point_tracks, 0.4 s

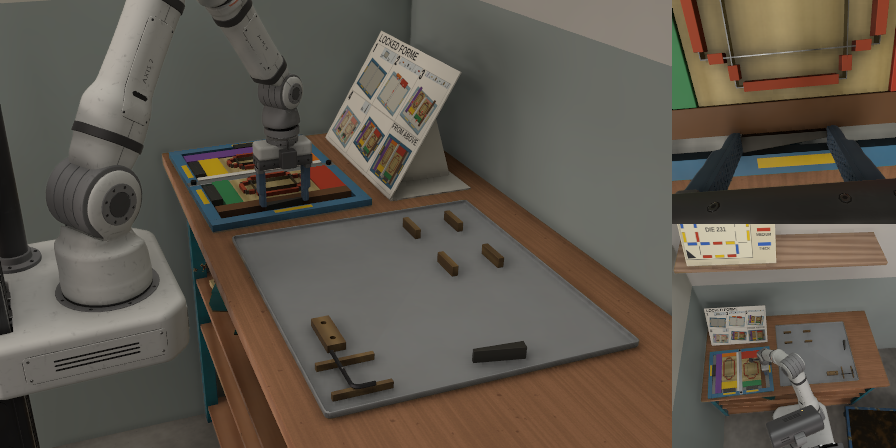R -106 -55 1643, 0 91 42, 93 -16 33, 79. Base. Camera 692, -1 -90 -43
0: (281.2, 140.3, 1.592)
1: (259.7, 199.6, 1.626)
2: (305.9, 192.5, 1.659)
base: (0.000, 0.000, 0.000)

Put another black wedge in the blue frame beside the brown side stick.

0: (281.3, 140.0, 1.592)
1: (255.8, 199.6, 1.624)
2: (309.0, 191.7, 1.662)
